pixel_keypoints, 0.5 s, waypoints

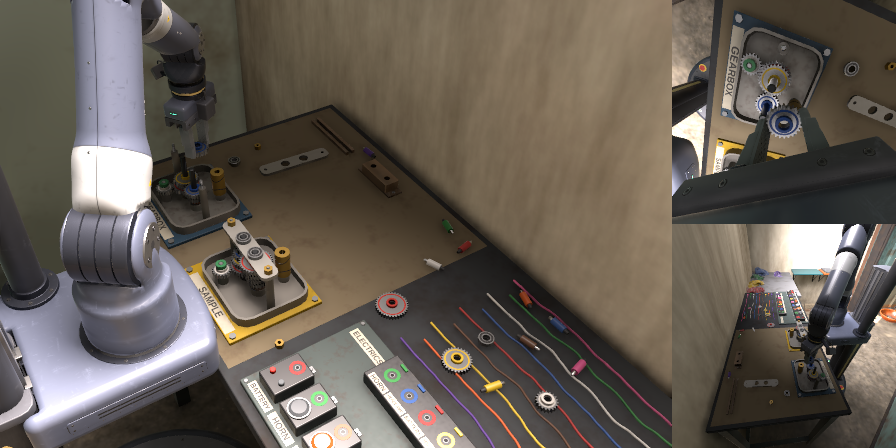R -278 -157 1362, -1 75 67, 39 -61 69, 39. Base. Camera 939, 1 -75 -67

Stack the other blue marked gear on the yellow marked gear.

R336306511341387520347379500 B500500500
